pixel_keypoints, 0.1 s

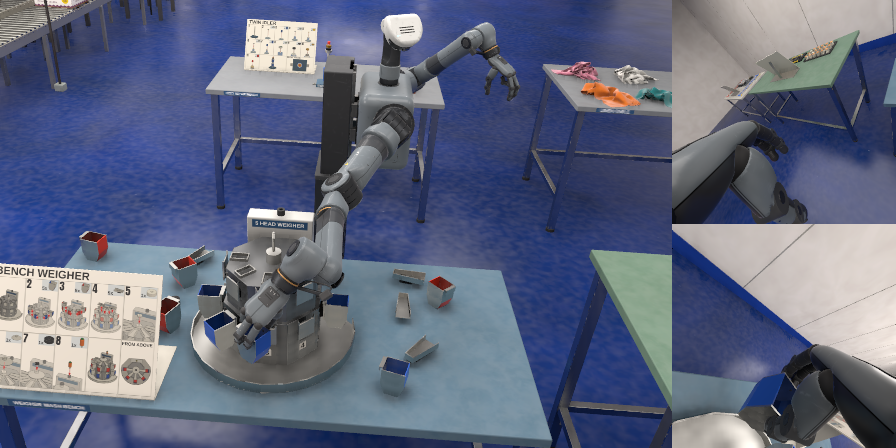R -184 253 1414, -33 67 66, -62 38 -69, 46, tips 18 14 124, 26 78 125, 6 77 125, -14 43 56. L 598 -478 2265, -4 86 52, -83 -32 46, 69, tips 17 -4 124, 27 -89 125, 6 -89 125, -13 -40 67. Base. Camera 1865, 5 -86 -51

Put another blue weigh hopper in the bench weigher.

R448640516441675512426692520t501521497i499489498m500490498r500500500 L667256500648301501674310499t500500500i500500500m500500500r500500500 B500500500
